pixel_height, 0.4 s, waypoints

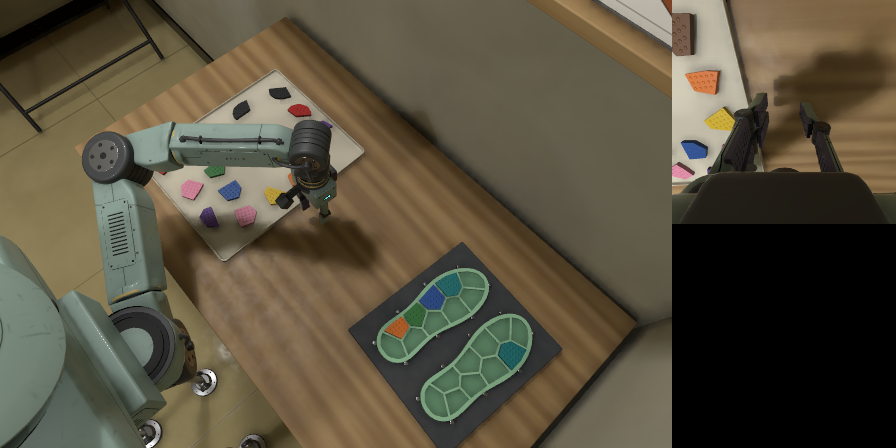R -44 898 432, 0 100 0, 61 0 -79, 41. Base. Camera 962, 0 91 40, 100 0 0

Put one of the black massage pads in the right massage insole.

R282158065500497500500 B500500500
